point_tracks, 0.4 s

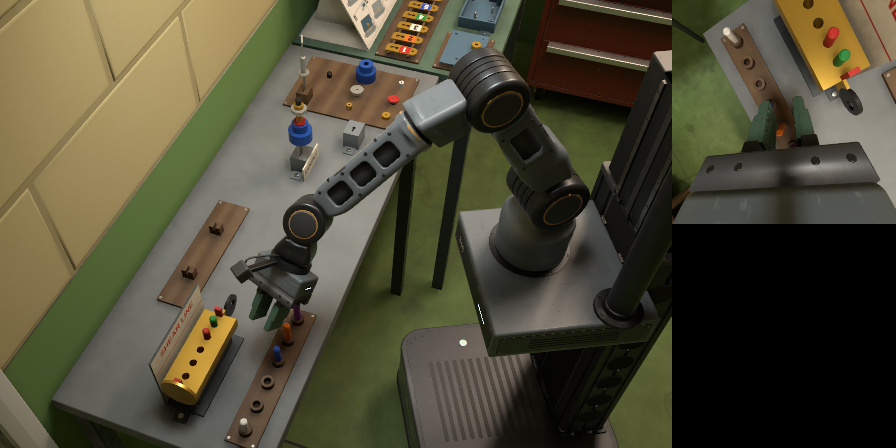R -116 155 1214, -38 87 32, -76 -49 42, 24. Base. Camera 1128, -1 -64 -76
0: (292.1, 254.5, 1.176)
1: (275.4, 322.9, 1.205)
2: (256.6, 308.7, 1.223)
base: (0.000, 0.000, 0.000)

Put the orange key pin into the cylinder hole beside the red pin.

0: (307.7, 254.5, 1.188)
1: (292.3, 322.7, 1.216)
2: (272.7, 309.3, 1.234)
